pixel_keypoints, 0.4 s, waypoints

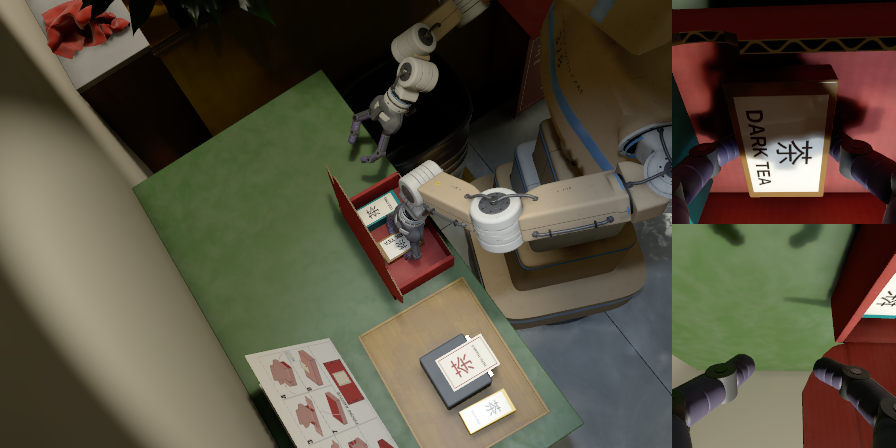R 54 -175 1714, -50 59 63, 48 80 -37, 40, tips 0 -28 146, 0 28 146. L 151 45 1750, -10 43 90, 50 80 -33, 53, tips 0 35 146, 0 -34 146. Base. Camera 2549, -14 -33 -93

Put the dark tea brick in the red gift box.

R550333500515369501529402499t500501500i500500500 L572495500572550498552505501t500510500i500490500 B500500500
